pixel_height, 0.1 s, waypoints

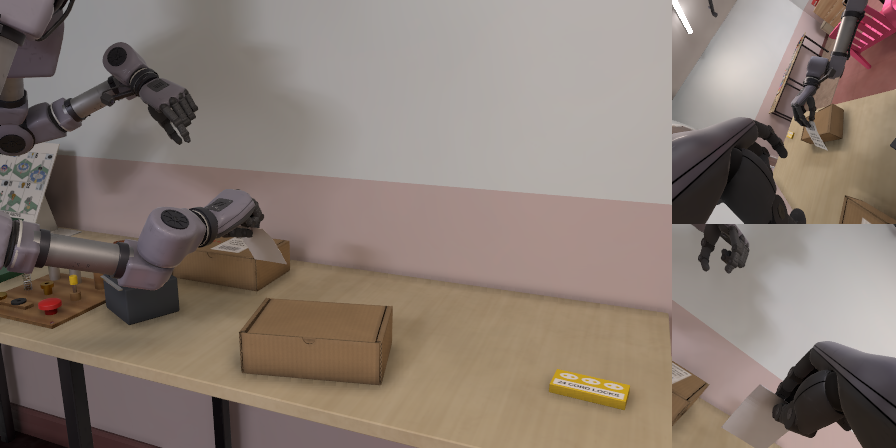R -164 333 1160, 39 64 66, 33 -77 55, 0, tips 15 40 123, 21 52 125, 5 53 125, -12 43 56, -28 40 51. L -322 198 1385, 48 88 6, -52 23 82, 41, tips 15 -8 118, 24 -84 120, 5 -44 74, -11 -40 66, -27 -38 59. Base. Camera 533, 0 27 96, 100 1 0

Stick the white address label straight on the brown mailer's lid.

R287245194510476496500t501507498i499496499m500498499r500499502l500500500 L183138335500500501499t500500500i500500500m500500501r500500500l500501501 B500500500
